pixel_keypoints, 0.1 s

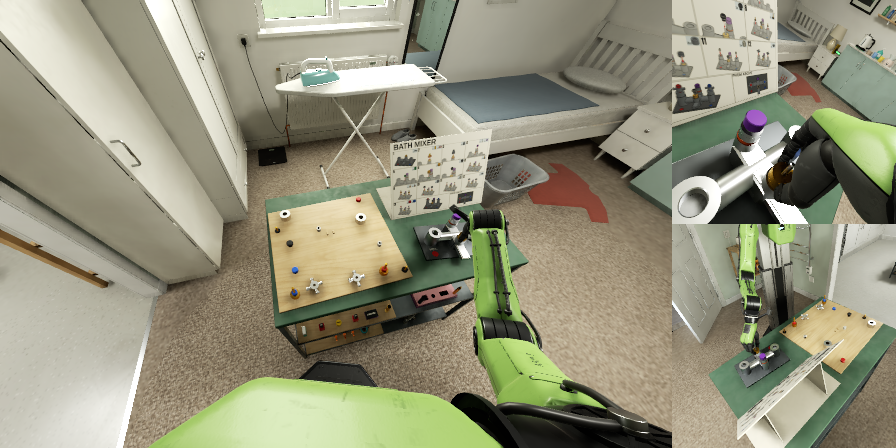R 446 40 783, -7 52 85, 82 -46 35, 11, tips 9 29 125, 18 66 126, 6 44 76, -10 40 67. Base. Camera 734, 0 -60 -80

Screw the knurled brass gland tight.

R647487499624518502627513497t508499500i497502500m500500500r500500499 B500500500
